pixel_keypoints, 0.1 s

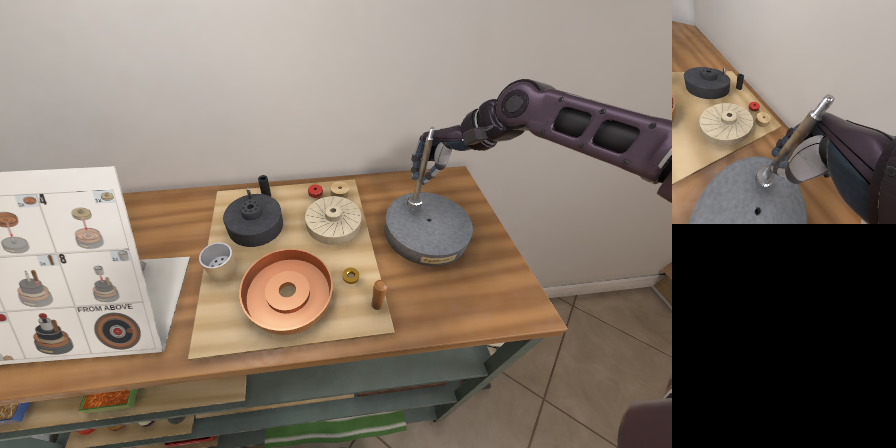R 161 -91 597, -24 75 61, -54 -63 56, 4, tips 13 30 104, 20 46 105, 5 48 105, -9 35 47, -18 35 42. Base. Camera 528, 0 -66 -75

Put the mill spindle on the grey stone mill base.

R631339479604438479596430473t501512496i498495498m500494498r500500500l500500500 B500500500
